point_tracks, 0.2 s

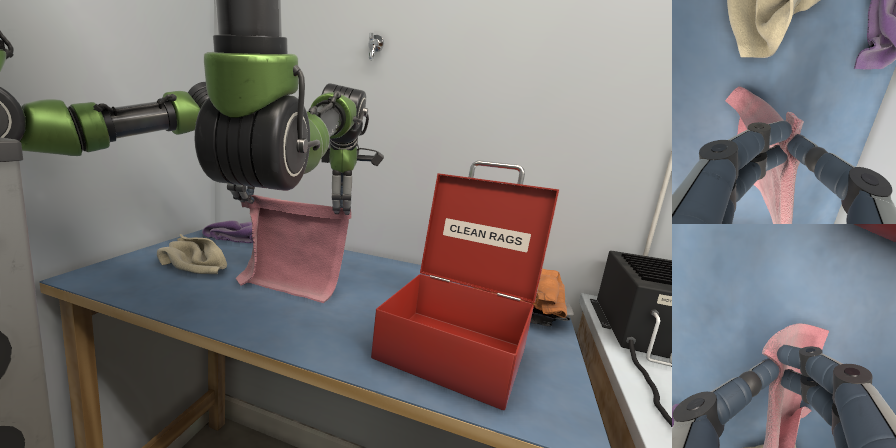R 14 -37 904, -2 93 38, -7 38 -92, 0, tips 0 -12 144, 12 3 146, -12 3 146. L -209 -66 953, 4 86 50, 32 -49 81, 0, tips 0 12 145, 12 -2 147, -12 -3 147. Base. Camera 397, 7 -97 -25
0: (342.4, 152.8, 0.859)
1: (341.4, 204.8, 0.913)
2: (340.9, 207.8, 0.895)
3: (0.000, -0.012, 0.144)
4: (0.012, 0.003, 0.146)
5: (-0.012, 0.003, 0.146)
10: (237.5, 145.9, 0.892)
11: (247.9, 193.1, 0.961)
12: (243.7, 196.8, 0.944)
13: (0.000, 0.012, 0.145)
14: (0.012, -0.002, 0.147)
15: (-0.012, -0.003, 0.147)
base: (0.000, 0.000, 0.000)

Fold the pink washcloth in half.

0: (339.5, 139.3, 0.817)
1: (338.7, 194.7, 0.871)
2: (338.1, 197.6, 0.852)
3: (0.000, 0.010, 0.133)
4: (0.012, -0.016, 0.136)
5: (-0.012, -0.015, 0.136)
10: (227.5, 133.3, 0.846)
11: (240.9, 182.6, 0.919)
12: (236.2, 186.6, 0.903)
13: (0.000, -0.014, 0.131)
14: (0.012, 0.018, 0.136)
15: (-0.012, 0.016, 0.136)
